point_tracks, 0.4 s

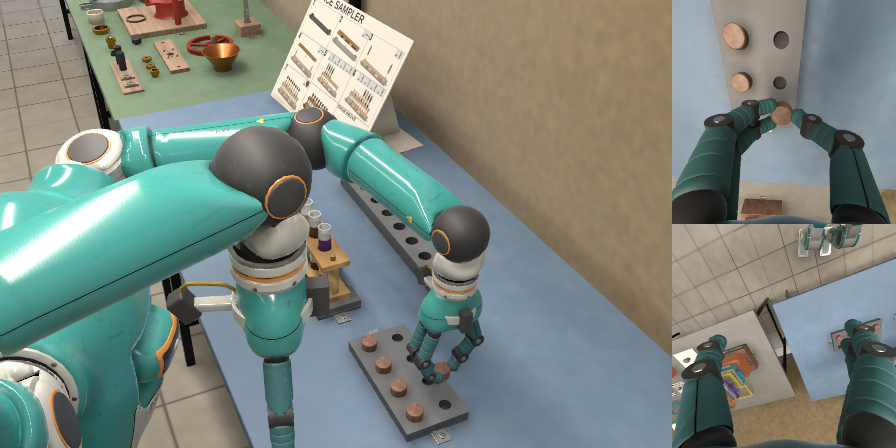R -50 156 661, 1 81 59, -11 -58 81, 126, tips 0 -75 146, 12 74 147, -12 74 147. L 155 204 1058, -1 82 58, 92 -22 33, 14, tips 0 16 144, 12 -15 146, -12 -15 146. Base. Camera 856, -1 -81 -58
0: (271.0, 296.2, 0.591)
1: (283.9, 465.4, 0.602)
2: (276.0, 339.1, 0.720)
3: (0.000, -0.075, 0.146)
4: (0.012, 0.074, 0.147)
5: (-0.012, 0.074, 0.147)
10: (450.9, 301.6, 0.989)
11: (452.9, 361.4, 1.063)
12: (432.4, 368.1, 1.052)
13: (0.000, 0.016, 0.144)
14: (0.012, -0.015, 0.146)
15: (-0.012, -0.015, 0.146)
base: (0.000, 0.000, 0.000)

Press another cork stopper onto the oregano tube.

0: (271.0, 295.6, 0.592)
1: (283.9, 464.8, 0.603)
2: (276.1, 338.7, 0.721)
10: (429.6, 243.5, 1.042)
11: (428.8, 305.6, 1.114)
12: (417.1, 309.0, 1.108)
13: (0.000, -0.010, 0.131)
14: (0.012, 0.006, 0.137)
15: (-0.012, 0.006, 0.137)
